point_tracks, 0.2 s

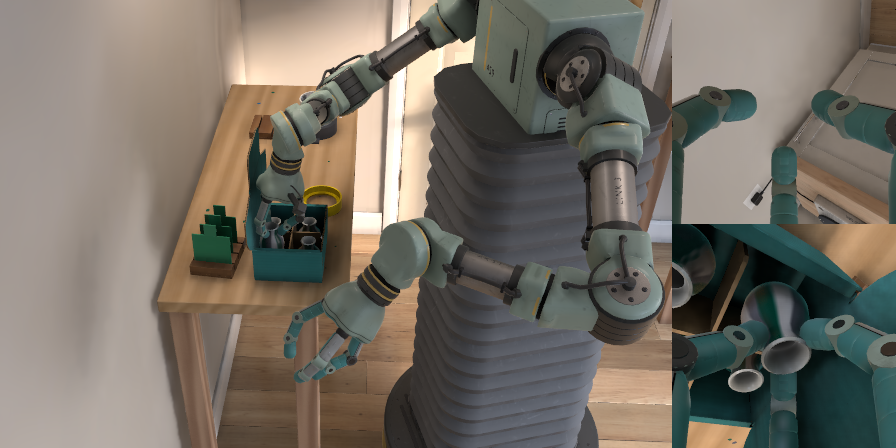R -132 6 1582, -22 78 59, -97 -21 -8, 24, tips 0 -19 146, 18 10 146, -18 10 146. L -46 206 1128, -64 73 24, 69 42 59, 40, tips 0 28 146, 24 -14 146, -24 -14 146. Base. Camera 1042, 0 -81 -59
0: (281.1, 178.4, 1.511)
1: (281.2, 228.3, 1.583)
2: (260.2, 223.8, 1.580)
3: (0.000, -0.019, 0.146)
4: (0.018, 0.010, 0.146)
5: (-0.018, 0.010, 0.146)
10: (357.1, 306.3, 1.099)
11: (318.1, 370.4, 1.145)
12: (288.6, 357.5, 1.110)
13: (0.000, 0.028, 0.146)
14: (0.024, -0.014, 0.146)
15: (-0.024, -0.014, 0.146)
base: (0.000, 0.000, 0.000)

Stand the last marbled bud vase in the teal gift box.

0: (280.6, 187.5, 1.525)
1: (277.1, 235.9, 1.596)
2: (263.2, 232.9, 1.594)
3: (0.000, -0.012, 0.142)
4: (0.007, 0.005, 0.141)
5: (-0.007, 0.005, 0.141)
10: (357.1, 306.2, 1.099)
11: (318.2, 370.3, 1.145)
12: (288.5, 357.3, 1.110)
14: (0.025, -0.014, 0.146)
15: (-0.025, -0.014, 0.146)
